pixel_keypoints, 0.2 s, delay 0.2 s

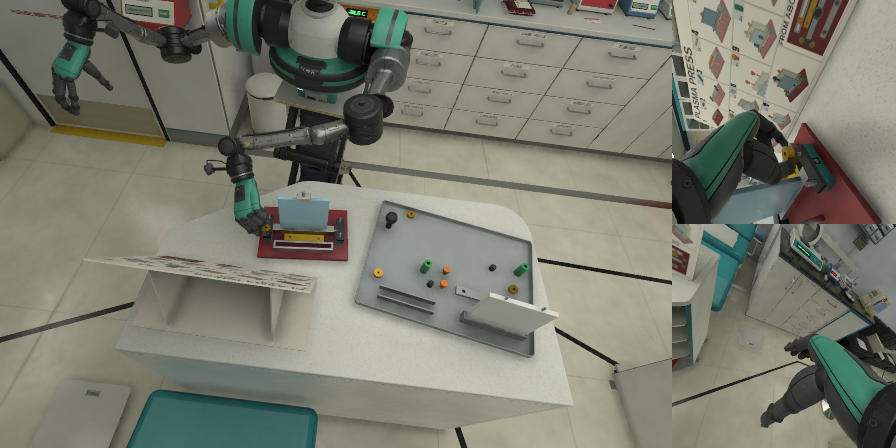R -657 -339 942, -8 54 84, -45 73 -51, 96, tips 15 -12 123, 21 106 124, 4 106 125, -13 107 122, -28 104 102. L -193 8 937, 48 59 65, 18 -79 58, 11, tips 15 -28 124, 15 -64 125, 7 -44 66, -10 -41 59, -22 -40 54. Base. Camera 868, 8 -55 -83

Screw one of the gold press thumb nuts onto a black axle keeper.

R232249500t500500500 L399461504430498500428508507t500496499i500504499m500500500r500500500l500500500 B500500500
